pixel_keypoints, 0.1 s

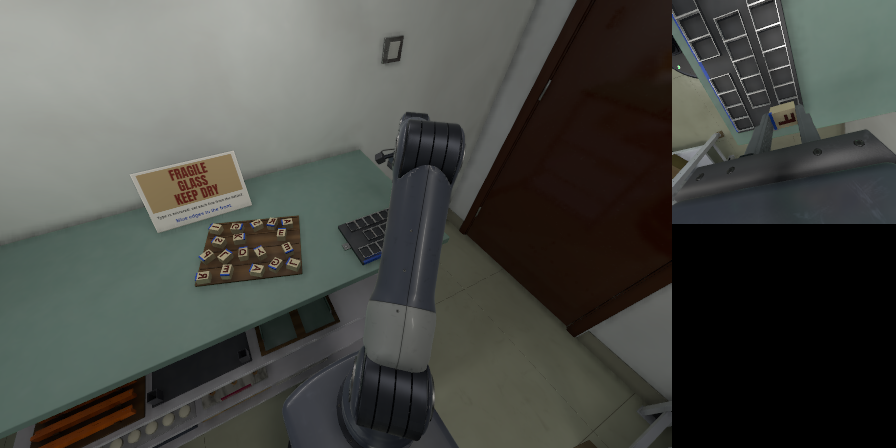R 208 -106 865, 0 69 73, -46 -65 61, 34. Base. Head -26 47. Camera 1522, 0 -68 -73

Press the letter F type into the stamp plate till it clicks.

R573408514570459517562448509 B500500500 E501500
